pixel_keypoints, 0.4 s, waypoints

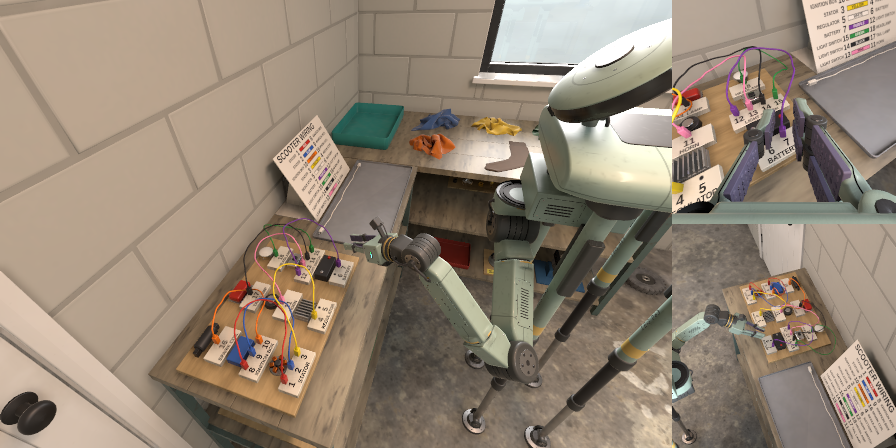R 49 59 932, -60 -3 80, 74 -39 54, 20. Base. Camera 812, -5 -76 -64

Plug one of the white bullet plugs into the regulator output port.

R527459474501479490514477486 B500500500
